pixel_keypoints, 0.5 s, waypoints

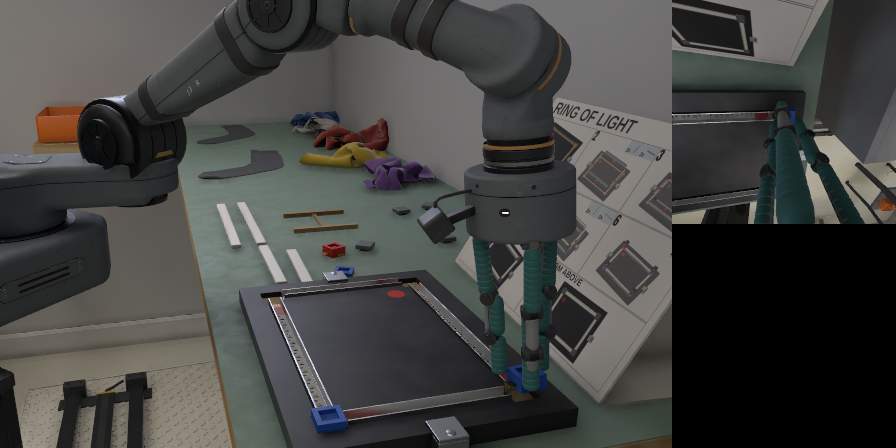R 187 139 655, 9 96 25, 87 4 -50, 33. Base. Camera 381, 0 -95 -30

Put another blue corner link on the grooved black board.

R679545503659709501702720508 B500500500
